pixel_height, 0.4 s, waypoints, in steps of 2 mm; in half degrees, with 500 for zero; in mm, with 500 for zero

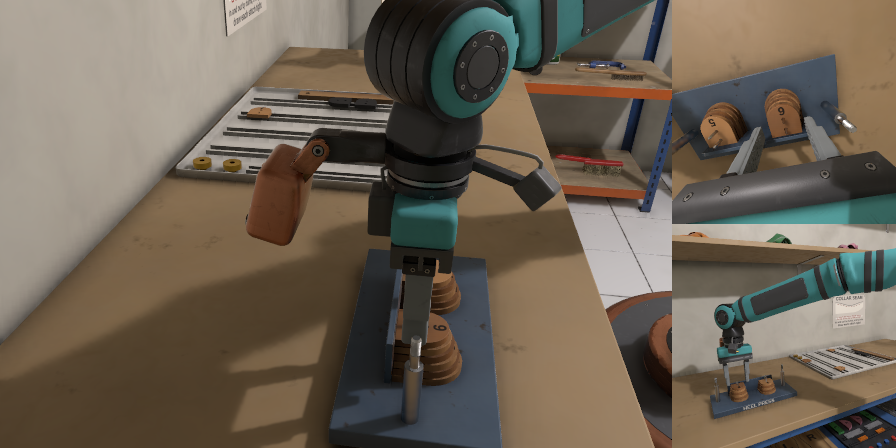R 74 331 447, 0 100 0, -16 0 -99, 56. Camera 1213, 0 48 87, 100 -1 0

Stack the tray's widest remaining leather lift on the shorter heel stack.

R385207472500451500500
